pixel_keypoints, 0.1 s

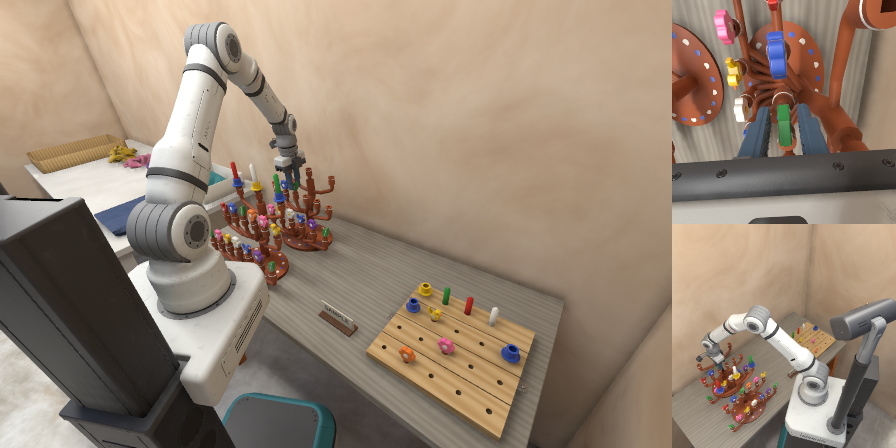R -158 -148 1133, 8 84 54, 62 -46 63, 26. Base. Camera 667, -8 -85 -53

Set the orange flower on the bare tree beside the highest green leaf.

R452385487 B500500500
